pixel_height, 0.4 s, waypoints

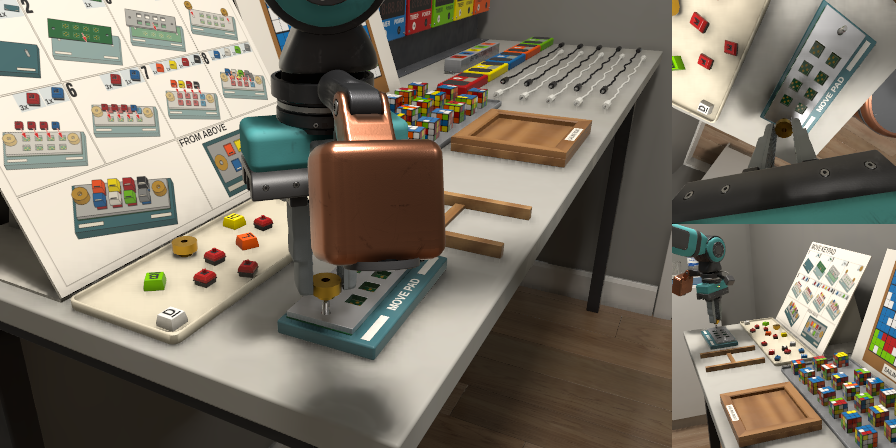R -10 238 451, 0 100 0, 96 0 27, 23. Camera 293, 0 40 92, 100 1 0

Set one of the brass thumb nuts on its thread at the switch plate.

R324282046500500500496
